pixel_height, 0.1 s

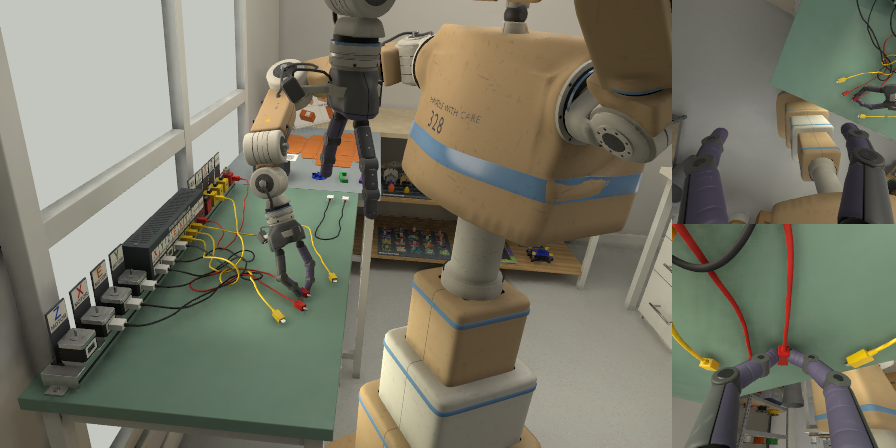R -43 567 901, 33 90 -30, 65 1 76, 6, tips 0 -12 146, 0 11 146. L 25 220 601, 0 100 0, -37 0 93, 126, tips 0 75 146, 0 -74 147. Base. Camera 583, 2 42 91, 100 -5 0

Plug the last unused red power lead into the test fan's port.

R302285018501500500494t500536474i500452458 L346185363 B500500500
